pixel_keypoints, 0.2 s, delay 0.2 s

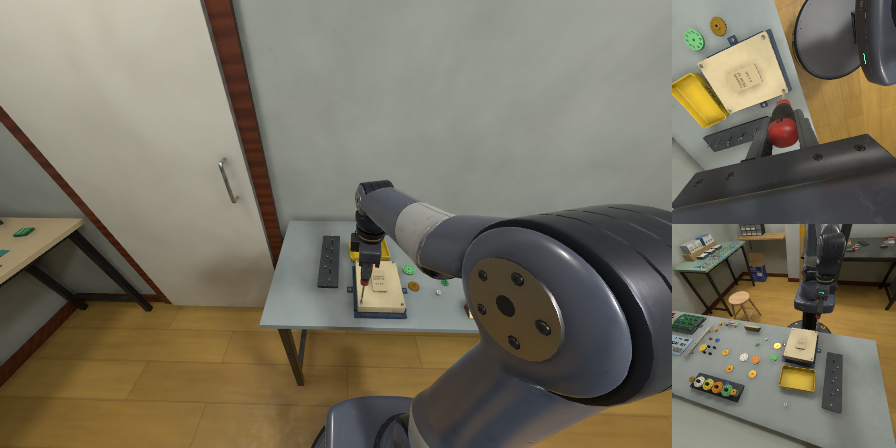R 80 119 599, 0 76 65, -9 64 -76, 31. Base. Camera 1505, 0 -77 -64

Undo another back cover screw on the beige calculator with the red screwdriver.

R533520509526559501532576516 B500500500
